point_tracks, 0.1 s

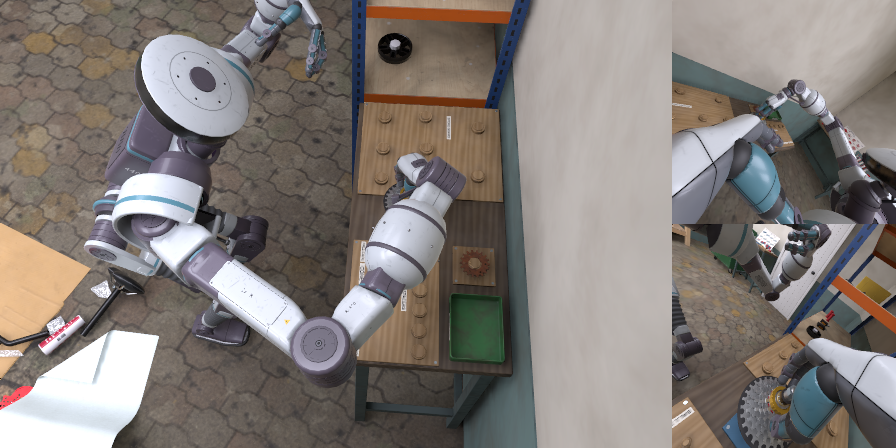R 186 -81 1621, 3 48 88, -23 -85 47, 50, tips 21 23 153, 33 93 155, 9 94 155. L -124 -421 1587, -51 86 -9, -86 -51 7, 119, tips 21 14 152, 30 -130 154, 6 -130 154. Base. Camera 2341, -2 -48 -88
0: (411.8, 164.9, 1.515)
1: (412.3, 202.8, 1.604)
2: (404.6, 179.8, 1.637)
3: (0.021, 0.023, 0.153)
4: (0.033, 0.093, 0.155)
5: (0.009, 0.094, 0.155)
10: (310.0, 13.5, 1.598)
11: (261.3, 39.8, 1.592)
12: (309.2, 67.0, 1.582)
13: (0.021, 0.014, 0.152)
14: (0.030, -0.130, 0.154)
15: (0.006, -0.130, 0.154)
base: (0.000, 0.000, 0.000)

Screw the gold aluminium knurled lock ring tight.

0: (412.5, 164.2, 1.515)
1: (415.6, 201.1, 1.605)
2: (401.0, 180.3, 1.635)
4: (0.033, 0.094, 0.155)
10: (310.0, 13.4, 1.598)
11: (261.3, 39.7, 1.592)
12: (309.1, 66.9, 1.582)
13: (0.021, 0.013, 0.152)
